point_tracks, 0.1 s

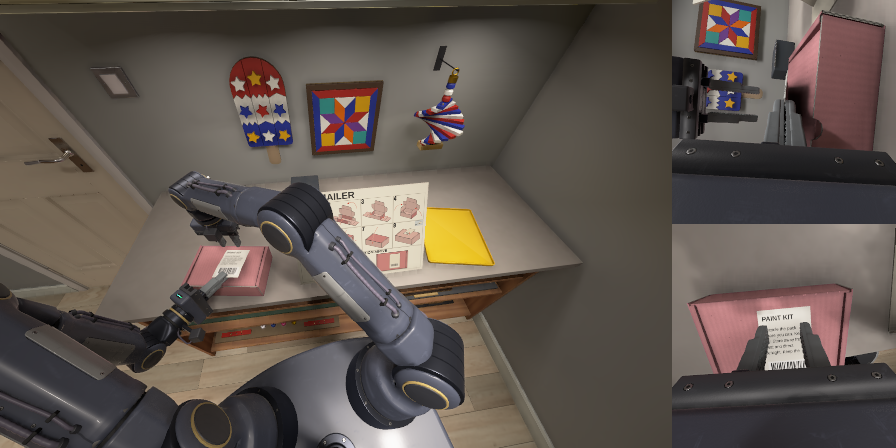R -324 57 687, 0 59 81, 100 1 0, 35. L -332 155 654, 48 -59 66, 0 75 67, 0. Base. Head -18 50. Camera 701, 0 -64 -77
0: (212.0, 217.7, 0.590)
1: (220.4, 241.3, 0.687)
2: (238.2, 241.5, 0.687)
10: (183.6, 311.0, 0.575)
11: (222.5, 278.3, 0.660)
12: (220.2, 274.2, 0.647)
base: (0.000, 0.000, 0.000)
head: (-0.315, 0.872)

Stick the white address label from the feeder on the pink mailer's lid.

0: (217.6, 225.6, 0.616)
1: (224.9, 247.2, 0.714)
2: (242.1, 247.4, 0.714)
10: (185.1, 312.2, 0.580)
11: (223.5, 279.6, 0.666)
12: (221.2, 275.7, 0.653)
head: (-0.314, 0.872)
